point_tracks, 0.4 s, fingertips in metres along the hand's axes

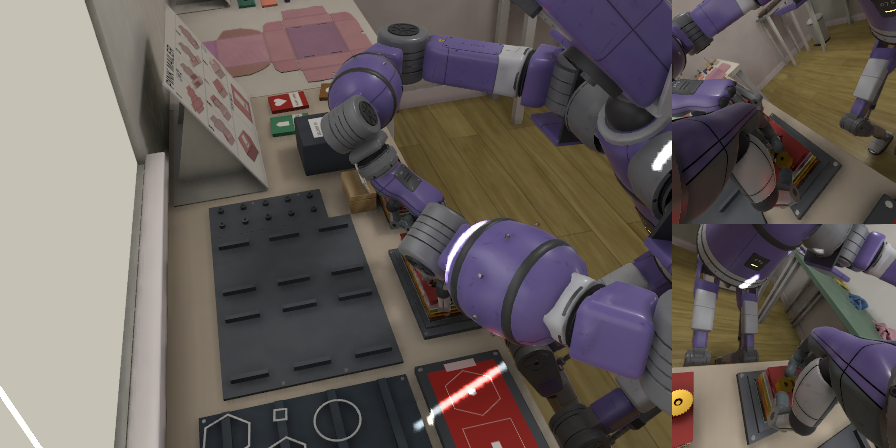R 136 20 1012, 8 78 62, 87 24 -43, 12, tips 18 28 106, 18 66 108, 6 44 73, -10 40 65. L 160 102 913, 7 76 64, -15 64 -75, 12, tips 17 -28 106, 18 -66 108, 6 -43 72, -10 -40 64. Base. Camera 717, -7 -77 -63
0: (418.0, 174.6, 0.938)
1: (408.9, 233.0, 1.019)
2: (427.2, 238.0, 1.005)
3 thumb: (0.018, 0.028, 0.106)
4 index: (0.018, 0.066, 0.108)
5 middle: (0.006, 0.044, 0.073)
6 ring: (-0.010, 0.040, 0.065)
10: (447.1, 230.6, 0.835)
11: (443.1, 300.0, 0.900)
12: (443.4, 284.2, 0.925)
13 thumb: (0.017, -0.028, 0.106)
14 index: (0.018, -0.066, 0.108)
15 middle: (0.006, -0.043, 0.072)
16 ring: (-0.010, -0.040, 0.064)
base: (0.000, 0.000, 0.000)

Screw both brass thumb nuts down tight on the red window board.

0: (418.9, 175.4, 0.937)
1: (409.2, 237.2, 1.011)
2: (428.3, 233.5, 1.015)
6 ring: (-0.010, 0.041, 0.066)
10: (449.3, 231.1, 0.834)
11: (451.3, 299.2, 0.900)
12: (437.4, 285.9, 0.922)
14 index: (0.018, -0.066, 0.107)
15 middle: (0.006, -0.043, 0.074)
16 ring: (-0.010, -0.040, 0.066)
